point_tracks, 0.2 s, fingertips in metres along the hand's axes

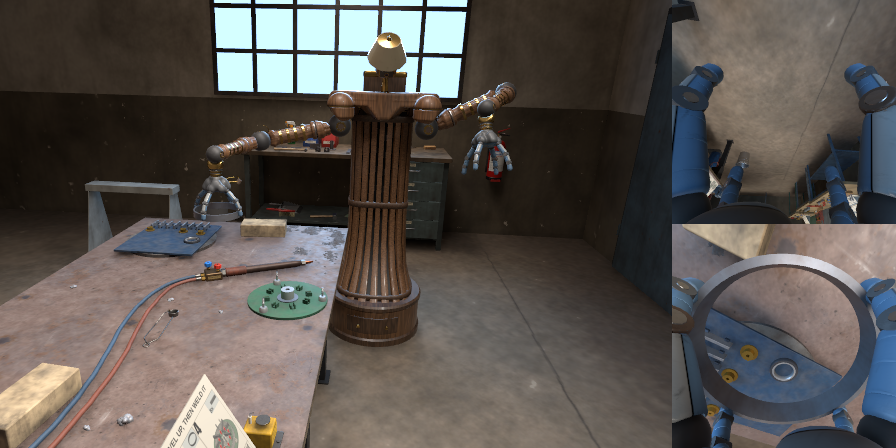R -576 -59 2277, -2 95 30, -33 28 -90, 195, tips 0 -123 170, 122 -1 171, 0 120 171, -123 -1 169. L 696 -254 2163, -1 100 -2, 67 2 74, 195, tips 0 110 179, 110 0 179, 0 -110 179, -110 0 179. Base. Camera 1571, 3 -95 -31
0: (215.7, 186.9, 2.241)
1: (228.8, 205.5, 2.375)
2: (204.2, 216.8, 2.180)
3 thumb: (0.000, -0.123, 0.170)
4 index: (0.122, -0.001, 0.171)
5 middle: (0.000, 0.120, 0.171)
6 ring: (-0.123, -0.001, 0.169)
10: (485.3, 142.5, 2.164)
11: (494.8, 170.6, 2.243)
12: (474.8, 165.8, 2.083)
13 thumb: (0.000, 0.110, 0.179)
14 index: (0.110, 0.000, 0.179)
15 middle: (0.000, -0.110, 0.179)
16 ring: (-0.110, 0.000, 0.179)
base: (0.000, 0.000, 0.000)

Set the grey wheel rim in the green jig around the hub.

0: (215.6, 186.2, 2.240)
1: (228.7, 204.7, 2.373)
2: (204.1, 216.1, 2.179)
3 thumb: (-0.001, -0.093, 0.180)
4 index: (0.078, -0.004, 0.183)
5 middle: (0.000, 0.083, 0.182)
6 ring: (-0.080, -0.004, 0.181)
10: (485.2, 142.4, 2.165)
11: (494.8, 170.6, 2.243)
12: (474.8, 165.7, 2.083)
base: (0.006, 0.042, -0.017)
